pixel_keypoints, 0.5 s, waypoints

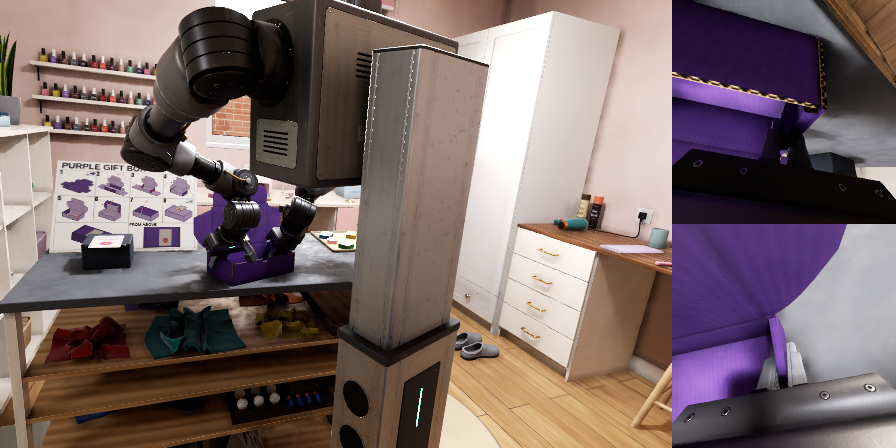R -200 102 1290, -47 67 58, 70 -11 70, 9. L -344 112 1137, -50 65 58, -70 10 -71, 9. Base. Camera 1238, 9 -97 -23

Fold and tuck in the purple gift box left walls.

R463504509448540517453539510 L402509528387547536393546528 B500500500
